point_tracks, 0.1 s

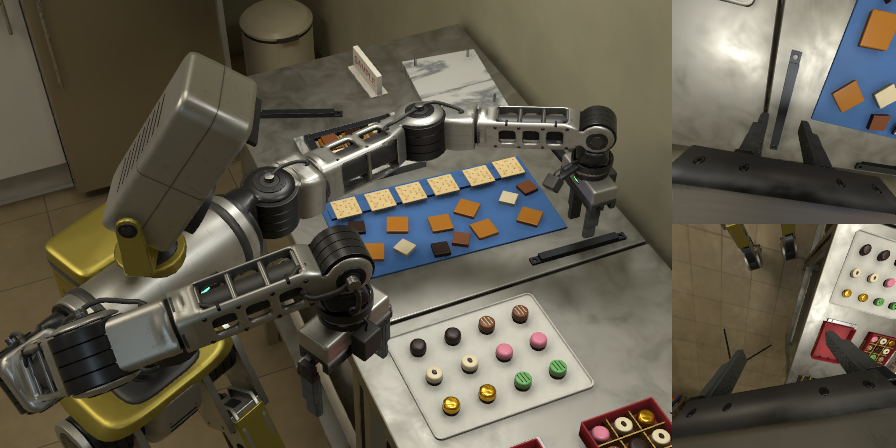R 15 190 1271, 4 72 69, 68 -53 51, 110. L 436 -5 1802, 4 72 69, -32 -65 70, 42. Base. Camera 1329, -4 -72 -69
0: (343.4, 311.4, 1.188)
1: (311.0, 406.9, 1.238)
2: (381.1, 344.4, 1.304)
10: (589.2, 169.2, 1.719)
11: (572.1, 209.3, 1.823)
12: (588.9, 231.8, 1.780)
base: (0.000, 0.000, 0.000)

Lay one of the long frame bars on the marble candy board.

0: (343.4, 311.4, 1.188)
1: (311.1, 407.0, 1.237)
2: (381.2, 344.5, 1.304)
10: (586.6, 182.2, 1.739)
11: (571.5, 223.4, 1.839)
12: (584.9, 241.5, 1.804)
